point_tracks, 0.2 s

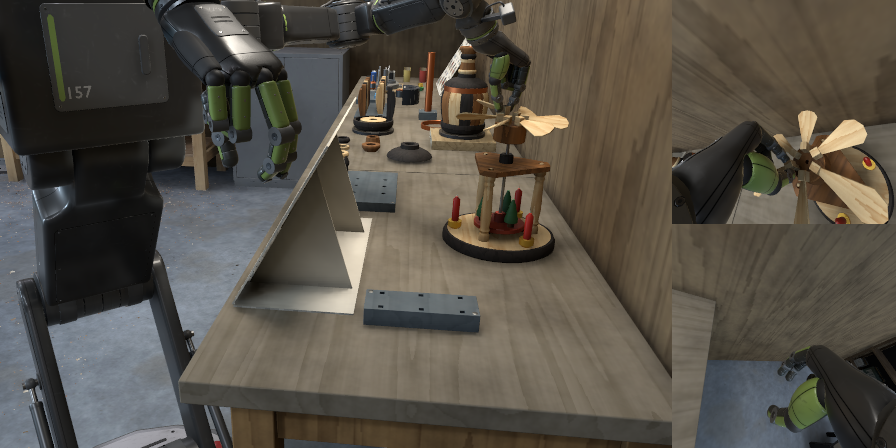R -79 -60 550, 0 93 36, 75 24 -62, 45, tips 15 17 124, 24 77 126, 6 77 125, -10 40 66, -22 40 59. L 318 -225 1121, -1 92 40, -92 15 -37, 1, tips 15 -36 125, 16 -59 126, 7 -45 67, -10 -41 59, -22 -41 54. Base. Camera 464, 1 -93 -36
0: (242.8, 20.7, 0.506)
1: (227.5, 151.9, 0.570)
2: (273.5, 164.2, 0.530)
3: (0.015, 0.017, 0.124)
4: (0.024, 0.077, 0.126)
5: (0.006, 0.077, 0.125)
6: (-0.010, 0.040, 0.066)
7: (-0.022, 0.040, 0.059)
10: (511.6, 37.0, 1.074)
11: (499.3, 103.9, 1.118)
12: (508.2, 103.0, 1.125)
13: (0.015, -0.036, 0.125)
14: (0.016, -0.059, 0.126)
15: (0.007, -0.045, 0.067)
16: (-0.010, -0.041, 0.059)
17: (-0.022, -0.041, 0.054)
base: (0.000, 0.000, 0.000)

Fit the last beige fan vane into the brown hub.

0: (243.1, 21.0, 0.506)
1: (227.7, 152.2, 0.570)
2: (273.9, 164.6, 0.530)
5: (0.006, 0.076, 0.125)
6: (-0.010, 0.041, 0.066)
7: (-0.021, 0.040, 0.059)
10: (511.8, 38.1, 1.074)
11: (499.6, 105.0, 1.117)
12: (508.2, 104.1, 1.125)
13: (0.016, -0.043, 0.123)
14: (0.017, -0.052, 0.124)
17: (-0.021, -0.041, 0.054)
base: (0.000, 0.000, -0.001)
